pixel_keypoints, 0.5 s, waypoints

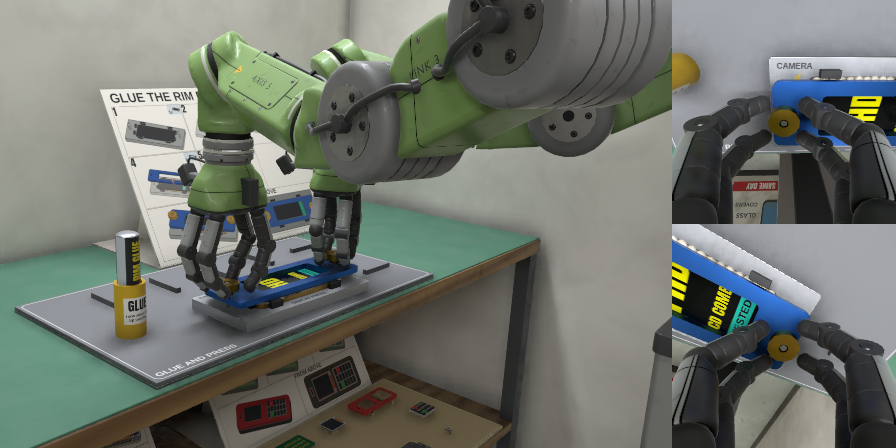R -1 40 1013, -4 97 25, 22 -23 95, 24, tips 19 -20 147, 18 20 147, -18 20 147, -18 -20 147. L -134 70 867, -4 97 24, 68 -15 71, 24, tips 18 20 147, 18 -20 147, -18 -20 147, -18 20 147. Base. Camera 1192, 4 -97 -24

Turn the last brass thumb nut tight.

R502418500496543508500536492t500509499i500490499m500488499r500511499 L391441499399579492382586507t500492500i500510499m500510499r500491499 B500500500
